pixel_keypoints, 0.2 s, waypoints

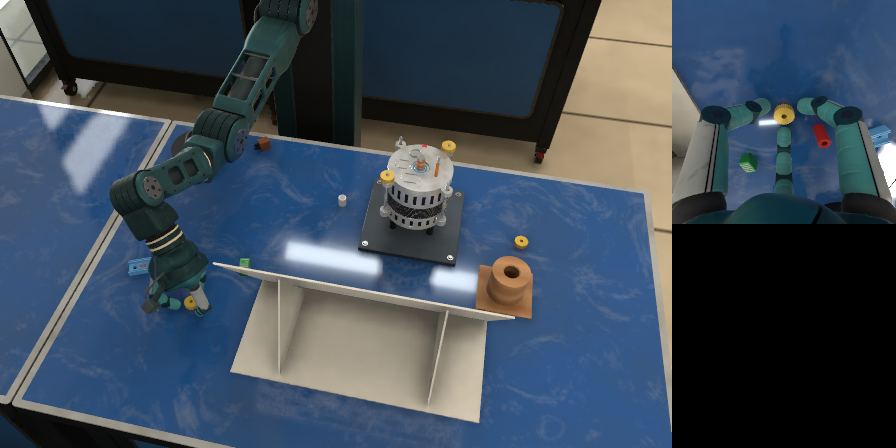R -264 138 1129, 1 63 78, -67 -57 47, 38, tips 0 -27 152, 24 14 153, -24 14 153. Base. Camera 981, -1 -63 -78

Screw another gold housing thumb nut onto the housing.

R341556503363627504347600501t500500500i500500500m500500500 B500500500
